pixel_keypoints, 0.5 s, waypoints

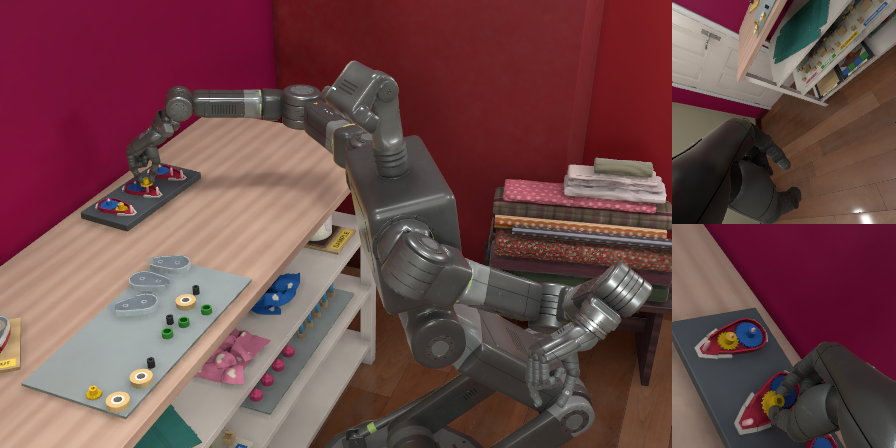R -490 -120 2298, 2 86 51, -100 3 -1, 2, tips 15 34 124, 16 59 126, 7 44 67, -10 41 59, -22 41 54. L 358 294 1497, -3 99 11, 100 4 -9, 12, tips 15 -27 124, 16 -65 126, 7 -44 74, -10 -40 66, -21 -39 59. Base. Camera 1941, -1 -86 -51

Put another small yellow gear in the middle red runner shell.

R305376504315439504309438504t501504498i501496498m500500500r500500501l501499500 L714655500720760500701758500t500500500i500500500m500500499r500500500l501500499 B500500500
